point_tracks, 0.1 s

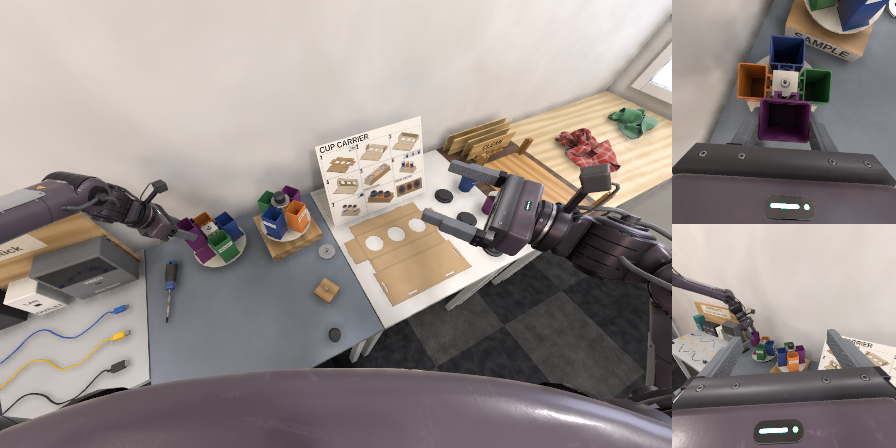R 172 -53 401, -84 -40 37, 54 -71 46, 110. L -441 19 747, 29 29 91, 72 56 -41, 55. Base. Camera 791, 0 -58 -81
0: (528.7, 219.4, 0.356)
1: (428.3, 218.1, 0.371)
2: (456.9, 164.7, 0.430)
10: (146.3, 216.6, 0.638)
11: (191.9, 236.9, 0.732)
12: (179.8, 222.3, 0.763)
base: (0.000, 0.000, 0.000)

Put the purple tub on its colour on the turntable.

0: (528.6, 219.3, 0.356)
1: (428.2, 217.9, 0.371)
2: (456.8, 164.7, 0.431)
10: (152.7, 222.8, 0.660)
11: (195.1, 240.4, 0.757)
12: (185.2, 228.6, 0.782)
